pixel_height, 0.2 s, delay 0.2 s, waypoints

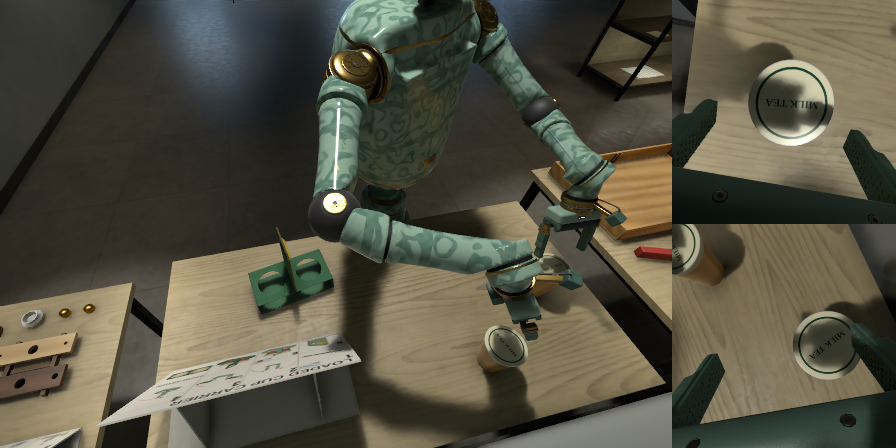R 372 608 282, 48 87 5, 3 4 -100, 110. L 571 663 464, 6 94 -33, -99 0 -17, 110. Base. Camera 826, -1 77 64, 100 1 0

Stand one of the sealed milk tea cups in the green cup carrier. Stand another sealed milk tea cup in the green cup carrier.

R510324185499529513500 L560248162500499500500 B500499499
